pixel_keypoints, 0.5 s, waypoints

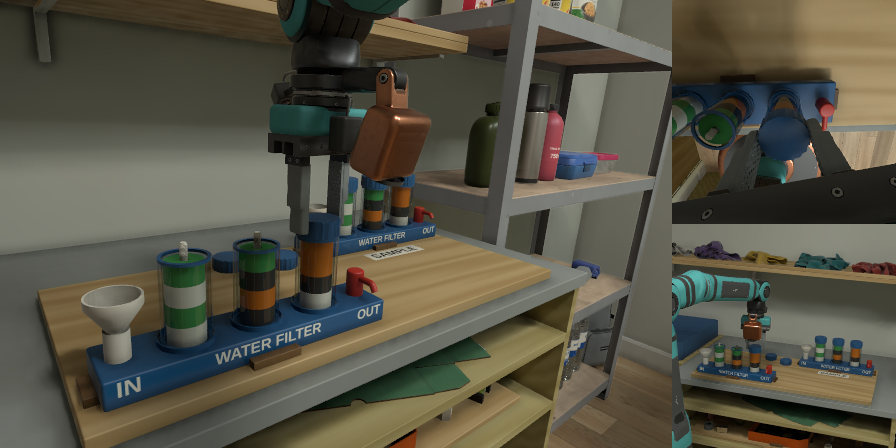R -20 -6 495, -5 97 25, 65 -16 74, 49. Camera 267, 5 -97 -25

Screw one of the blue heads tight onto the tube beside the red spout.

R486326500458495514502486487
